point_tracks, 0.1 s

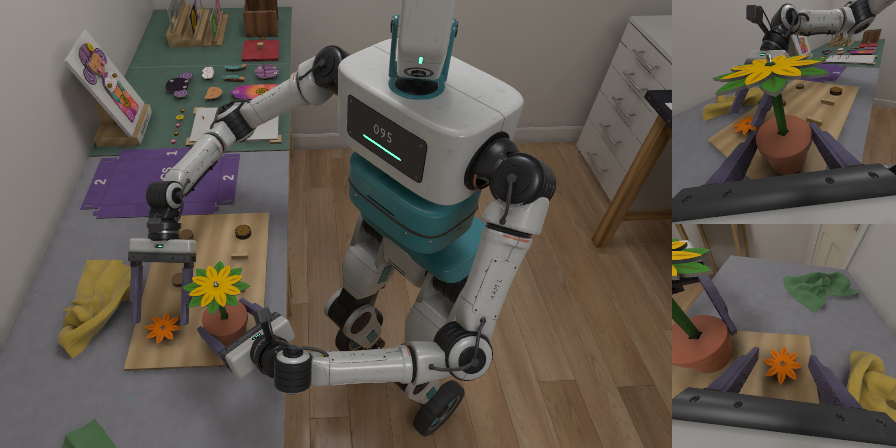R -369 198 1075, -3 100 -3, -100 -3 3, 91. L -230 196 1057, -61 -19 77, 74 -49 46, 91. Base. Camera 966, 0 -69 -72
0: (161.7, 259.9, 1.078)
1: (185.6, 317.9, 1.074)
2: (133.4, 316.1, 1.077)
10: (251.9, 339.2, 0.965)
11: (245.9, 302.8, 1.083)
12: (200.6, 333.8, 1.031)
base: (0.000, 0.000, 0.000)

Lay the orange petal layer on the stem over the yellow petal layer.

0: (162.5, 264.7, 1.084)
1: (186.3, 322.5, 1.079)
2: (134.3, 320.6, 1.082)
10: (251.9, 339.4, 0.965)
11: (244.8, 303.7, 1.081)
12: (201.9, 333.0, 1.032)
